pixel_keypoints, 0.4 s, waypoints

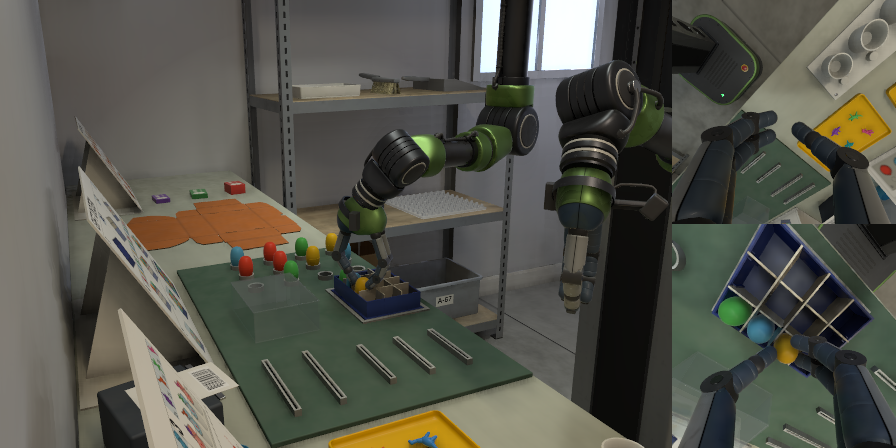R 48 98 1120, 2 96 27, 93 9 -36, 15, tips 0 -16 145, 12 16 146, -12 18 147. L 284 84 731, 2 96 28, -45 25 -86, 16, tips 0 17 146, 12 -16 146, -12 -16 146. Base. Camera 1266, -2 -96 -27

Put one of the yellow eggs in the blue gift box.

R523473499513566500535570498t500496500i500505500m500504500 L745457500734610503737596497t500500500i500500500m500500500 B500500500
